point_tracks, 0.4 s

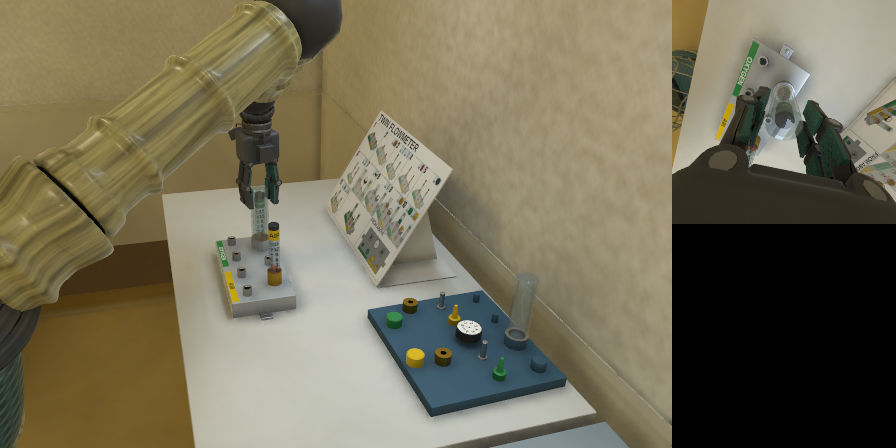R -169 -63 1393, -2 89 45, 87 -21 45, 46. Base. Camera 743, 3 -89 -45
0: (256.5, 142.7, 1.338)
1: (244.3, 197.3, 1.378)
2: (271.9, 191.6, 1.408)
base: (0.000, 0.000, 0.000)

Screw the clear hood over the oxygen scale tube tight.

0: (256.5, 142.5, 1.338)
1: (253.9, 200.4, 1.364)
2: (262.1, 188.2, 1.422)
